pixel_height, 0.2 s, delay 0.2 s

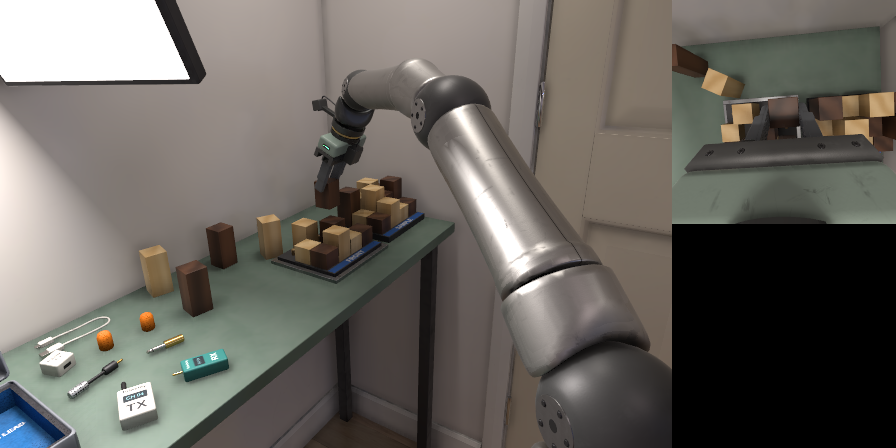R -34 322 1048, -35 90 26, 59 0 81, 39. Base. Camera 462, -2 37 93, 100 5 0

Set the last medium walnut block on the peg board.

R327191117500500500490 B500500500
